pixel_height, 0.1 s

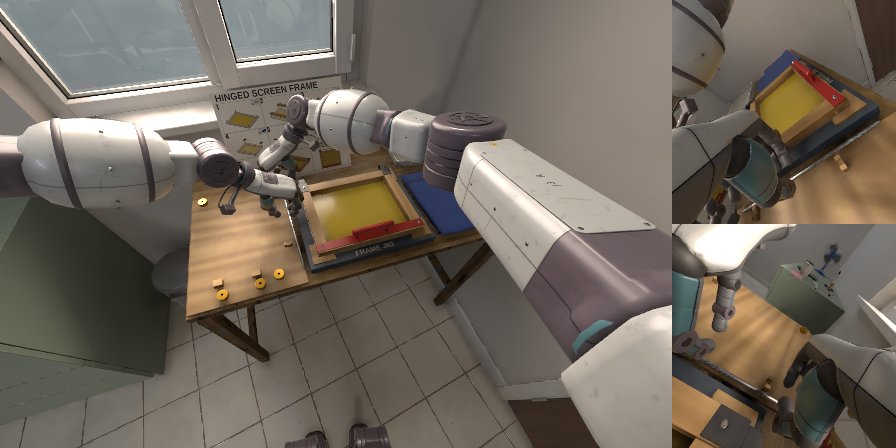R -191 602 613, 0 100 0, -96 0 -29, 6, tips 24 39 133, 26 77 135, 8 54 93. L -153 569 468, -5 99 14, -94 0 -35, 21, tips 21 -37 154, 34 -78 155, 10 -79 155. Base. Head -8 54. Camera 642, 0 80 59, 100 0 0

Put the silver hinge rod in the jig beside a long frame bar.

R279186029500498500501t500500500i500500500m500500500 L283210073500500500501t500500500i499500500m500500500 B500500500 E500500
